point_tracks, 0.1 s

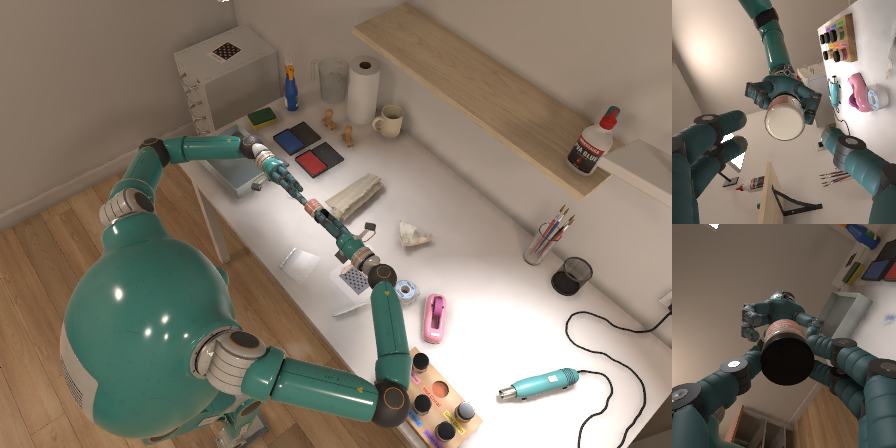R -35 -17 1279, -63 -64 43, 37 24 90, 32, tips 0 -24 144, 12 25 146, -12 26 146. L -99 -76 1319, 64 64 -42, 24 36 90, 60, tips 0 39 145, 12 -38 146, -12 -38 146. Base. Camera 1305, 3 -57 -82
0: (351.1, 246.5, 1.227)
1: (317.9, 214.0, 1.255)
2: (325.8, 218.9, 1.302)
3: (0.000, -0.024, 0.144)
4: (0.012, 0.025, 0.146)
5: (-0.012, 0.026, 0.146)
10: (273.5, 169.2, 1.370)
11: (303.2, 201.2, 1.355)
12: (294.4, 189.2, 1.283)
13: (0.000, 0.039, 0.145)
14: (0.012, -0.038, 0.146)
15: (-0.012, -0.038, 0.146)
base: (0.000, 0.000, 0.000)

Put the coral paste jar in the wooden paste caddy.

0: (351.1, 246.5, 1.227)
1: (319.1, 214.7, 1.262)
2: (324.7, 218.2, 1.295)
3: (0.000, 0.006, 0.130)
4: (0.012, 0.000, 0.136)
5: (-0.012, -0.001, 0.136)
10: (275.2, 170.9, 1.367)
11: (305.1, 203.0, 1.352)
12: (296.3, 191.0, 1.280)
13: (0.000, 0.040, 0.145)
